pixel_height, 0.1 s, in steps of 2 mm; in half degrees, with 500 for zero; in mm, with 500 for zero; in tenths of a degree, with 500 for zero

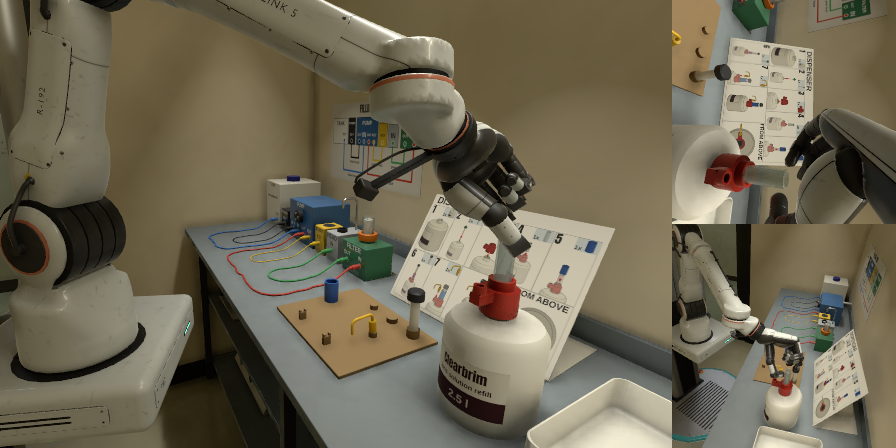R 262 152 504, 67 73 -15, 22 0 98, 25, tips 24 34 155, 24 99 156, 9 62 105, -14 57 93, -30 55 85. Base. Camera 1182, 1 24 97, 100 -2 0

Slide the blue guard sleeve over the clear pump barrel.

R508232524500497500504t499497500i499503500m500500500l500500500 B500500500
